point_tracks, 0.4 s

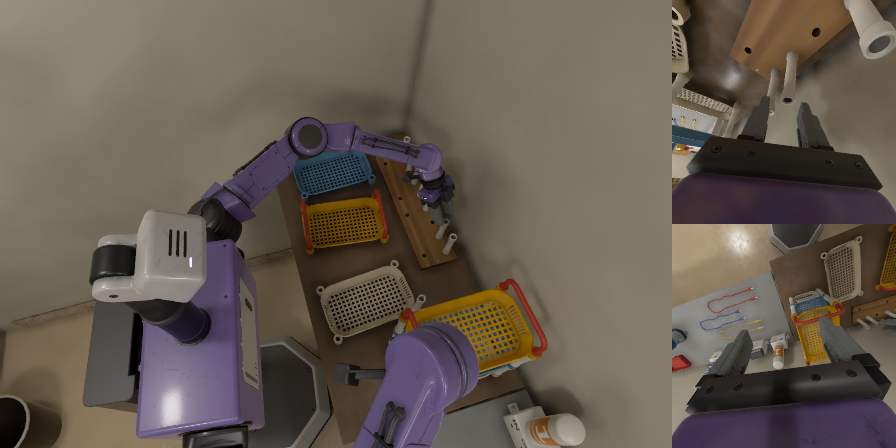R 102 245 607, 2 47 88, -15 -87 47, 94. L 318 -24 1213, 37 72 59, 70 -63 33, 40. Base. Camera 2051, -2 -47 -88
0: (416.7, 377.0, 0.502)
1: (413.6, 431.4, 0.581)
2: (395.8, 349.6, 0.634)
10: (433.7, 183.1, 1.143)
11: (449.1, 208.4, 1.223)
12: (436.6, 221.1, 1.203)
base: (0.000, 0.000, 0.000)

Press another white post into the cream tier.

0: (416.5, 377.7, 0.501)
1: (413.4, 432.0, 0.580)
2: (395.6, 350.0, 0.634)
10: (434.1, 182.2, 1.146)
11: (449.6, 207.2, 1.227)
12: (437.3, 220.0, 1.207)
base: (0.000, 0.000, -0.001)
